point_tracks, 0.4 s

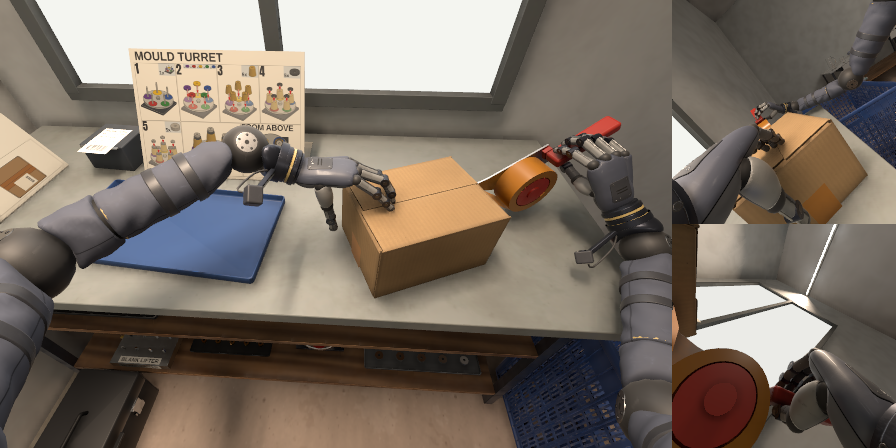R 448 -140 627, -29 -65 70, -35 -61 -71, 17, tips 11 26 125, 21 56 124, 4 60 125, -13 61 122, -28 62 110. L 44 -18 565, 49 64 59, -87 35 34, 96, tips 15 11 123, 21 -100 125, 4 -104 125, -13 -105 121, -28 -103 103. Base. Head 4 46. Camera 1291, 0 -70 -72
0: (615.8, 187.2, 0.543)
1: (559.2, 159.4, 0.640)
2: (562.2, 145.1, 0.614)
3: (0.011, 0.026, 0.125)
4: (0.021, 0.056, 0.124)
5: (0.004, 0.060, 0.125)
6: (-0.013, 0.061, 0.122)
7: (-0.028, 0.062, 0.110)
10: (326.0, 162.3, 0.494)
11: (331.6, 224.3, 0.585)
12: (390.1, 201.0, 0.545)
13: (0.015, 0.011, 0.123)
14: (0.021, -0.100, 0.125)
15: (0.004, -0.104, 0.125)
16: (-0.013, -0.105, 0.121)
17: (-0.028, -0.103, 0.103)
base: (0.000, 0.000, 0.000)
head: (0.062, 0.800)

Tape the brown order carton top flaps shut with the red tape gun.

0: (623.3, 174.0, 0.521)
1: (564.5, 144.3, 0.613)
2: (566.0, 135.5, 0.598)
3: (0.022, 0.062, 0.111)
4: (0.021, 0.050, 0.122)
5: (0.004, 0.057, 0.124)
6: (-0.012, 0.055, 0.120)
7: (-0.028, 0.057, 0.109)
10: (326.8, 165.7, 0.500)
11: (333.1, 225.8, 0.588)
12: (385.2, 206.5, 0.555)
13: (0.015, 0.011, 0.124)
14: (0.020, -0.090, 0.127)
15: (0.003, -0.099, 0.126)
17: (-0.029, -0.104, 0.103)
